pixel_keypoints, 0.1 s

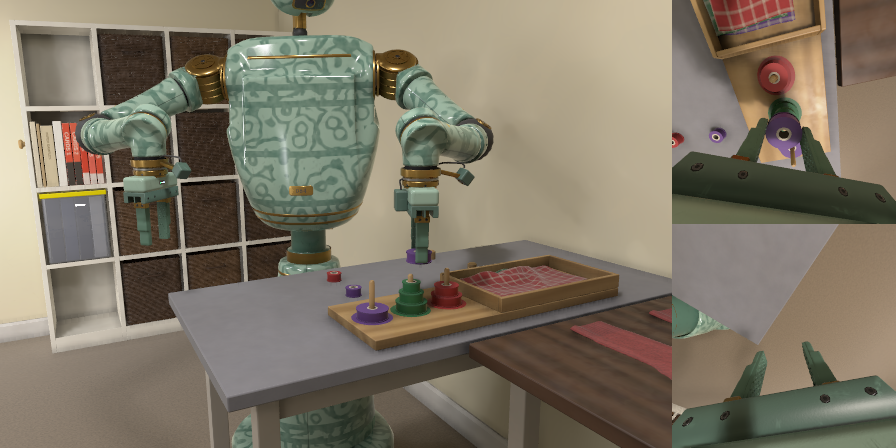R -356 23 1093, 1 98 20, -29 19 -94, 50. L 150 50 996, 1 98 21, 0 21 -98, 45. Base. Camera 1155, -2 -98 -20

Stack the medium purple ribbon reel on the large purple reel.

R315426500 L562445485562551487560538482 B500500500
